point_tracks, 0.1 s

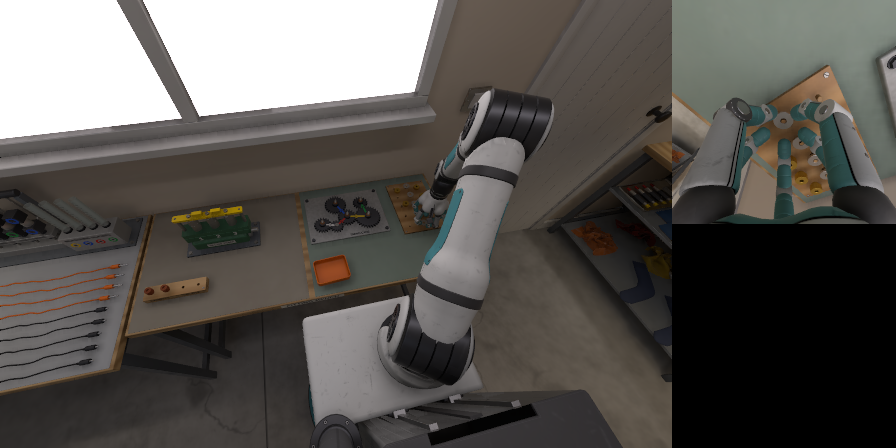R 349 -19 999, 0 56 83, -23 -81 55, 37, tips 0 -27 147, 25 -8 146, 16 21 146, -15 21 146, -25 -8 146. Base. Head -12 56. Camera 854, 0 -56 -83
0: (434.4, 198.5, 0.900)
1: (427.5, 224.1, 0.983)
2: (421.4, 212.4, 1.015)
3: (0.000, -0.027, 0.147)
4: (0.025, -0.008, 0.146)
5: (0.016, 0.021, 0.146)
6: (-0.015, 0.021, 0.146)
7: (-0.025, -0.008, 0.146)
base: (0.000, 0.000, 0.000)
head: (-0.208, 0.978)

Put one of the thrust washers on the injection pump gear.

0: (433.1, 201.0, 0.912)
1: (426.5, 226.0, 0.995)
2: (420.4, 214.4, 1.027)
5: (0.016, 0.022, 0.146)
6: (-0.015, 0.022, 0.146)
head: (-0.210, 0.978)
